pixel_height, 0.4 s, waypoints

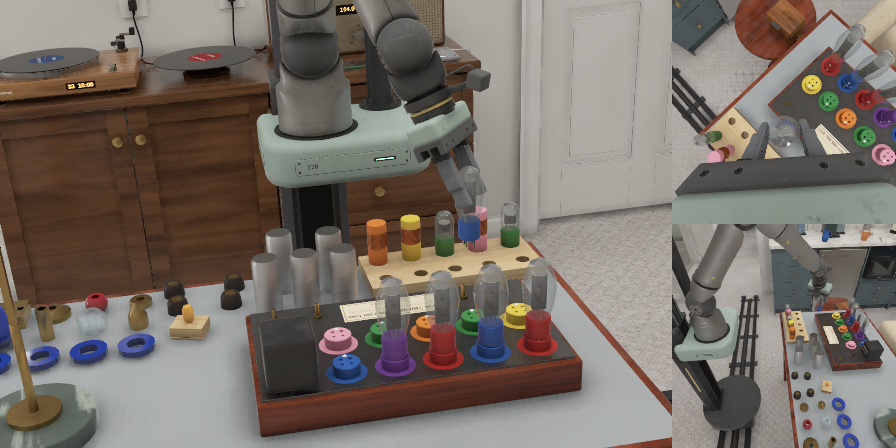R 157 484 1208, 36 91 -21, -51 0 -86, 42. Base. Camera 675, -3 39 92, 100 7 0

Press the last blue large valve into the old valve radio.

R410199231499501500490 B500500500
